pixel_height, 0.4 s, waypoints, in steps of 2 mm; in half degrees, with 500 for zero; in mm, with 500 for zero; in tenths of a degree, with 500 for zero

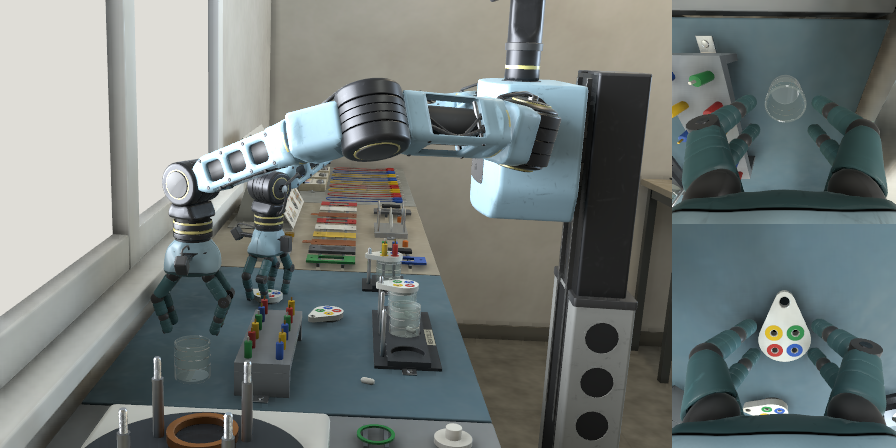R -125 490 1527, 0 100 0, 48 0 88, 56, tips 19 -36 131, 19 36 131, -19 36 131, -19 -36 131. L -208 418 1136, 0 100 0, -100 0 3, 57, tips 19 37 131, 19 -36 131, -19 -36 131, -19 37 131. Base. Camera 1313, 1 22 98, 100 -3 0

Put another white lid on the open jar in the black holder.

R267291409500500500472t500514498i500480496m500480496r500520496 L193320447500500500501t500501500i500500500m500500500r500500500 B500500500
